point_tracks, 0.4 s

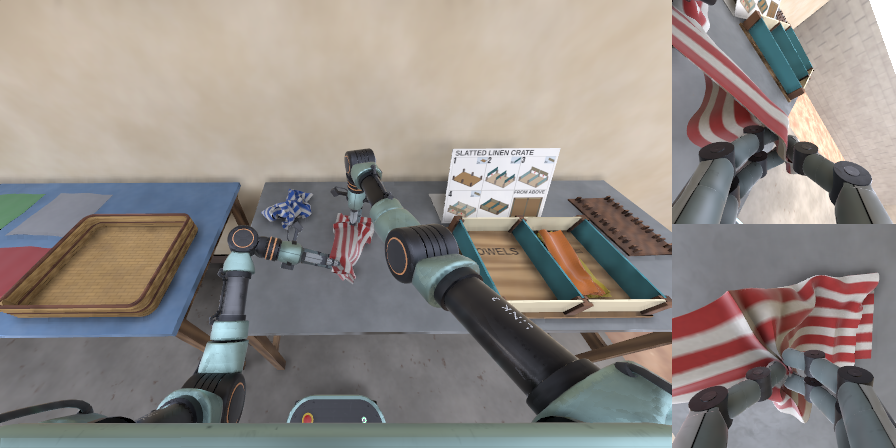R 64 -9 783, 0 68 74, 22 -72 66, 0, tips 0 -7 143, 12 6 145, -12 6 145. L -7 104 607, 94 25 24, 27 -9 -96, 0, tips 0 5 145, 12 -8 148, -12 -4 146. Base. Head 0 48. Camera 715, 0 -67 -74
0: (355.7, 194.0, 0.695)
1: (352.9, 222.5, 0.777)
2: (353.8, 218.5, 0.790)
3: (0.000, -0.007, 0.143)
4: (0.012, 0.006, 0.145)
5: (-0.012, 0.006, 0.145)
10: (288.7, 251.6, 0.579)
11: (333.3, 261.8, 0.598)
12: (331.4, 261.3, 0.617)
13: (0.000, 0.005, 0.145)
14: (0.012, -0.008, 0.148)
15: (-0.012, -0.004, 0.146)
base: (0.000, 0.000, 0.000)
head: (-0.001, 0.838)

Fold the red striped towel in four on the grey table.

0: (355.6, 193.9, 0.694)
1: (352.8, 222.5, 0.776)
2: (353.7, 218.4, 0.789)
3: (0.000, 0.016, 0.129)
4: (0.012, -0.012, 0.135)
5: (-0.012, -0.012, 0.135)
10: (288.5, 251.7, 0.578)
11: (333.2, 261.9, 0.597)
12: (331.3, 261.3, 0.616)
13: (0.000, -0.024, 0.126)
14: (0.012, 0.019, 0.133)
15: (-0.012, 0.020, 0.133)
